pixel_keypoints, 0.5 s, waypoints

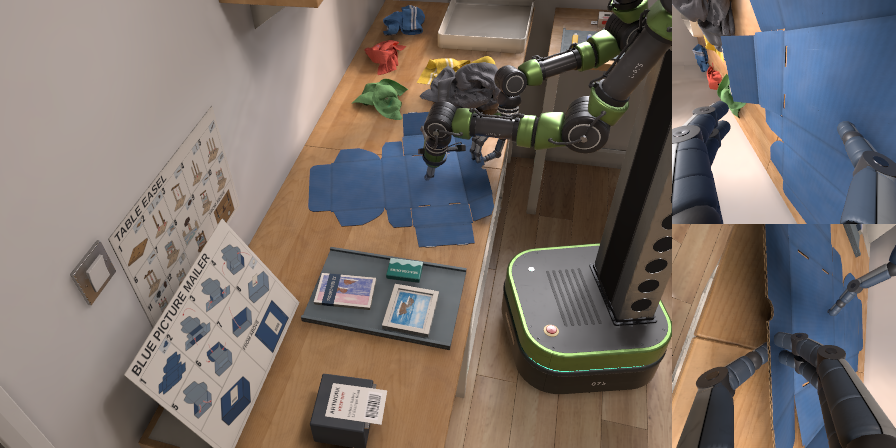R 416 -196 1848, -57 79 21, -77 -43 -48, 0, tips 0 -18 143, 12 -2 144, -12 0 144. L 264 -205 1812, -1 -7 100, 2 100 7, 120, tips 0 70 145, 12 -68 147, -12 -68 147. Base. Camera 1221, -10 -71 -70

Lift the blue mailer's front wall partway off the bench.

R665349500643402500638397500t500510496i500495497m500491495 L598391499591432499591354499t500500500i500500499m500500500 B500500500
